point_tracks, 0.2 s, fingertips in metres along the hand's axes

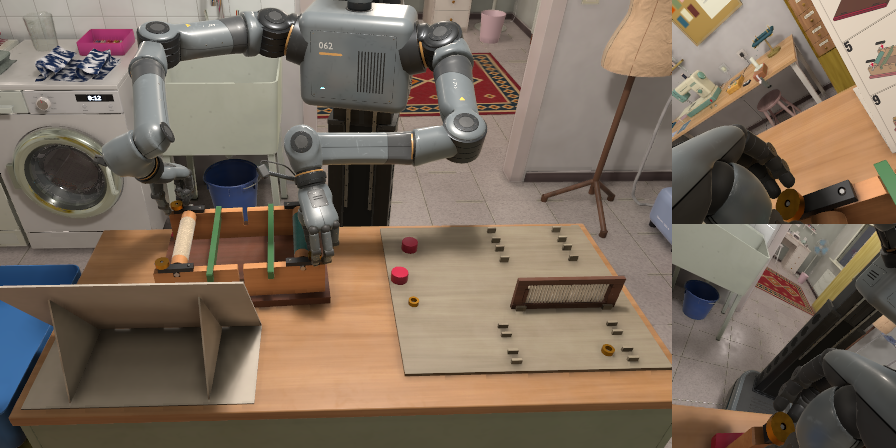R -374 -49 1254, 1 78 63, 47 -56 68, 32, tips 17 22 124, 26 71 125, 6 71 125, -13 40 67. L -43 57 1117, 1 82 57, -37 -52 77, 32, tips 16 -23 123, 26 -71 125, 6 -71 124, -13 -40 66. Base. Camera 839, 1 -80 -60
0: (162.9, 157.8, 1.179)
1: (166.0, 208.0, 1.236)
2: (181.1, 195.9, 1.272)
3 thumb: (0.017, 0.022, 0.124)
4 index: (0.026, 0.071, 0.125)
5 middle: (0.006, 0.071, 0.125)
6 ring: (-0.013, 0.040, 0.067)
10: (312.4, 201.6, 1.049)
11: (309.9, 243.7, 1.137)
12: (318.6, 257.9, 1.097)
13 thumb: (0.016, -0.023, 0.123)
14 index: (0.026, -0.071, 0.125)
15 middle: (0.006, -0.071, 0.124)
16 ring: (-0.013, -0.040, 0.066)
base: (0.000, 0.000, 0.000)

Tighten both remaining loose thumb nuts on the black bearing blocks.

0: (162.9, 157.7, 1.179)
1: (167.4, 206.6, 1.241)
2: (179.6, 196.9, 1.270)
3 thumb: (0.017, 0.027, 0.124)
4 index: (0.025, 0.066, 0.125)
5 middle: (0.006, 0.067, 0.125)
10: (311.3, 201.5, 1.049)
11: (309.9, 245.2, 1.133)
12: (316.5, 256.9, 1.100)
13 thumb: (0.016, -0.026, 0.123)
14 index: (0.025, -0.066, 0.125)
15 middle: (0.006, -0.067, 0.124)
